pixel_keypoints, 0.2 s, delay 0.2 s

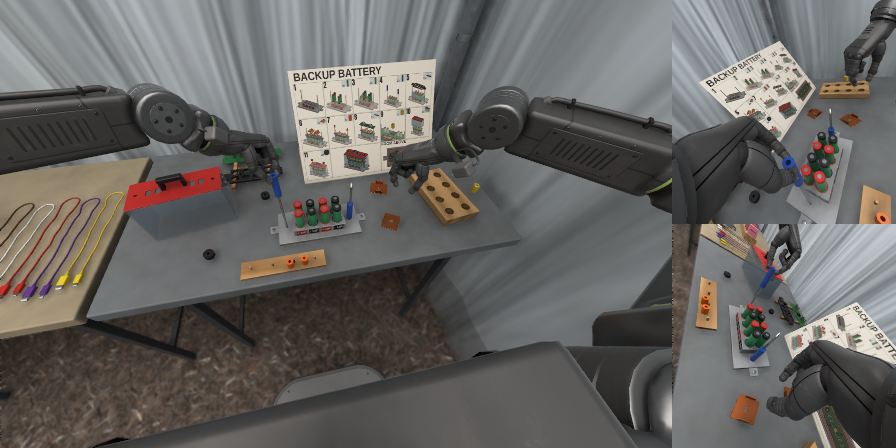R 148 -83 506, 0 60 80, -83 -45 34, 14, tips 13 21 105, 13 57 105, 6 37 62, -8 34 55, -18 32 50. L -131 -100 482, 34 69 64, -45 71 -54, 4, tips 13 -27 104, 13 -50 105, 6 -38 52, -9 -35 47, -18 -35 42. Base. Camera 507, 0 -61 -80

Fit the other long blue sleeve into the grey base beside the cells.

R582367500573445502560438498t500500500i500500500m500500500r500500501l500500500 L411386610440461598444454589t501487496i502512495m500500500r500500500l500500500 B500500500
